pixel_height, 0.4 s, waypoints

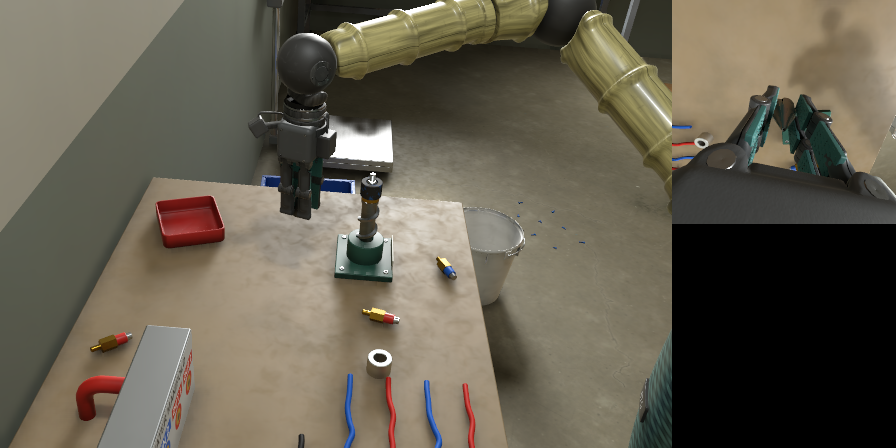R -17 607 984, 0 100 0, 37 0 93, 25. Camera 751, 4 55 83, 100 -7 0

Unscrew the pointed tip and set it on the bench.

R298246054500500501475
